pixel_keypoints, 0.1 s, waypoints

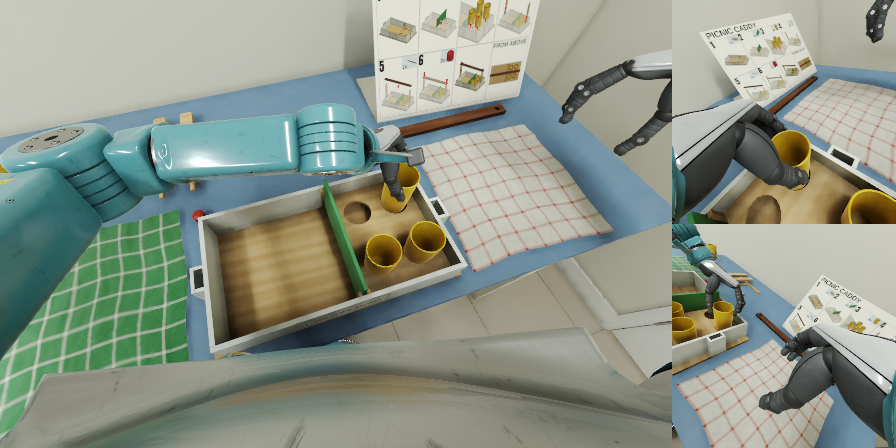R 397 -144 403, -27 63 72, -63 -69 37, 70, tips 15 4 124, 21 89 125, 4 90 125. L 118 -86 476, 49 49 72, -18 86 -47, 50, tips 15 -5 125, 21 -69 126, 4 -70 125. Base. Camera 490, 0 -47 -88

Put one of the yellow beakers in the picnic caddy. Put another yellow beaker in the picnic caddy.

R852225502789386498727334503t500500500i500500500m500499500 L539354506562448512565412498t501490500i499508498m500502499 B500500500
